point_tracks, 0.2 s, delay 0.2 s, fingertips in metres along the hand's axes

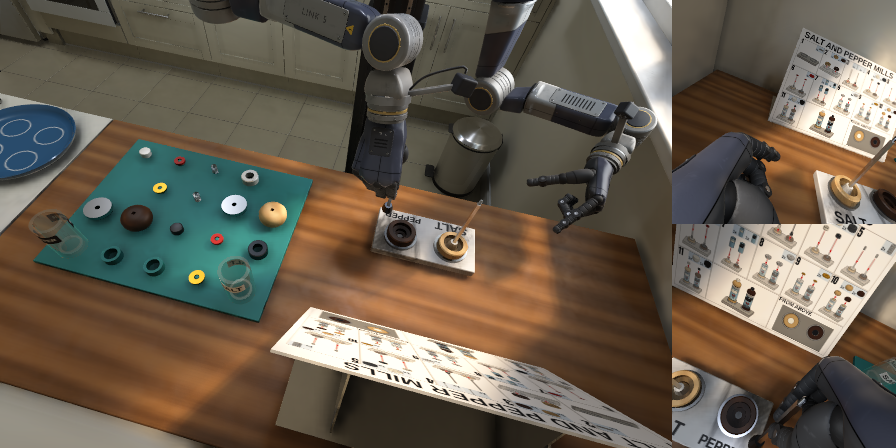R 101 -61 612, 22 38 90, -30 90 -31, 0, tips 16 38 124, 16 54 126, 7 45 63, -10 43 56, -22 42 51. L 419 -39 692, -89 33 30, -11 -82 57, 72, tips 15 12 123, 15 -106 124, 6 -44 74, -10 -40 66, -22 -39 59. Base. Camera 1463, 7 -57 -82
0: (386.5, 149.8, 0.504)
1: (393.5, 183.6, 0.615)
2: (390.6, 193.5, 0.609)
3 thumb: (0.016, 0.038, 0.124)
4 index: (0.016, 0.054, 0.126)
5 middle: (0.007, 0.045, 0.063)
6 ring: (-0.010, 0.043, 0.056)
7 little: (-0.022, 0.042, 0.051)
10: (613.2, 181.5, 0.655)
11: (534.8, 186.1, 0.718)
12: (555.7, 222.3, 0.666)
13 thumb: (0.015, 0.012, 0.123)
14 index: (0.015, -0.106, 0.124)
15 middle: (0.006, -0.044, 0.074)
16 ring: (-0.010, -0.040, 0.066)
17 little: (-0.022, -0.039, 0.059)
base: (0.000, 0.000, 0.000)

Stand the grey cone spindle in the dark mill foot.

0: (404.2, 161.5, 0.496)
1: (408.1, 193.7, 0.607)
2: (405.3, 203.7, 0.601)
3 thumb: (0.017, 0.048, 0.120)
4 index: (0.018, 0.044, 0.122)
6 ring: (-0.011, 0.042, 0.056)
7 little: (-0.021, 0.041, 0.051)
10: (613.3, 181.6, 0.655)
11: (534.9, 186.2, 0.718)
12: (555.7, 222.3, 0.666)
15 middle: (0.006, -0.043, 0.075)
17 little: (-0.021, -0.039, 0.060)
